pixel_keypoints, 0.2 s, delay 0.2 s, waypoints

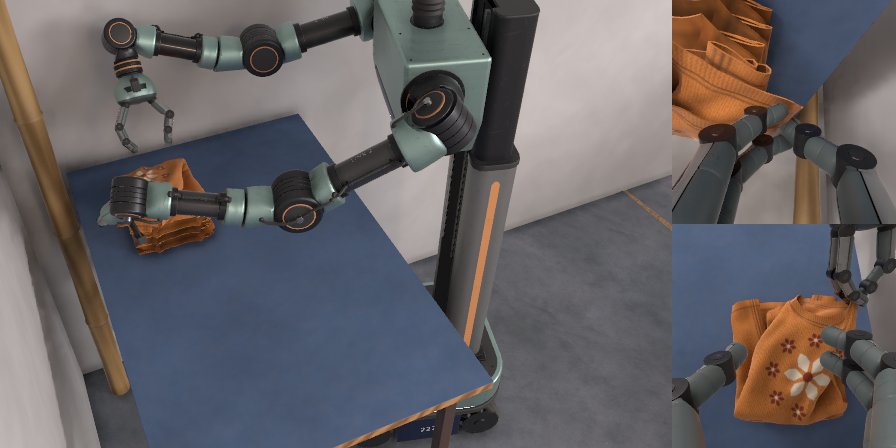R -411 -183 1647, 27 96 11, -91 29 -31, 59, tips 0 -39 145, 12 38 147, -12 38 147. L -473 -16 1611, -37 14 92, -82 42 -39, 0, tips 0 5 145, 12 -4 148, -12 3 144. Base. Camera 1201, 0 -73 -68

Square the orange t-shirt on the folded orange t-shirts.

R299296501333367501296383500t500500500i500500500m500500500 L289478503279495503288489503t500471480i500527484m500516490 B500500500
